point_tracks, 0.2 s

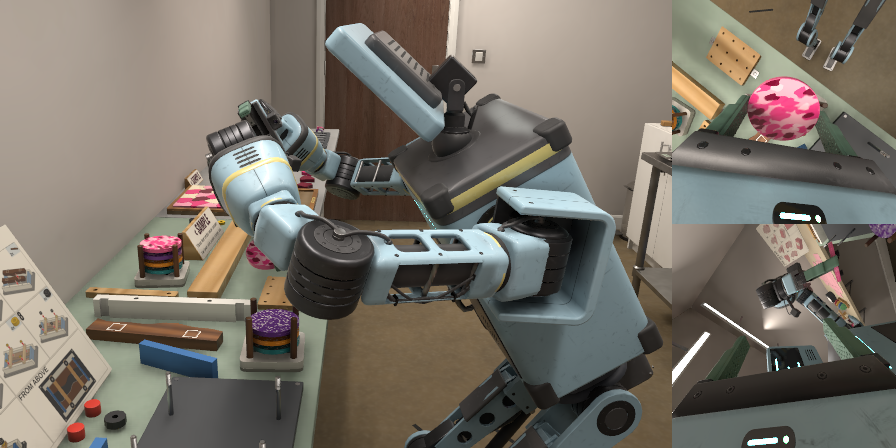R -151 -172 1280, 9 33 -94, 48 81 33, 104. L -113 40 1127, 21 76 62, 36 53 -77, 91. Base. Camera 604, 2 -95 -32
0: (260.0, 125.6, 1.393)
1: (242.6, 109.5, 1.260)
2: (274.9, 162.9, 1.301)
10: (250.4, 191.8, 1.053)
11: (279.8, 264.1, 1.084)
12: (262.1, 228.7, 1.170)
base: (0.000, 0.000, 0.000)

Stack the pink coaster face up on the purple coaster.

0: (260.3, 123.7, 1.399)
1: (243.0, 107.5, 1.266)
2: (275.2, 160.7, 1.306)
10: (256.1, 194.4, 1.064)
11: (275.9, 269.0, 1.084)
12: (266.4, 238.8, 1.169)
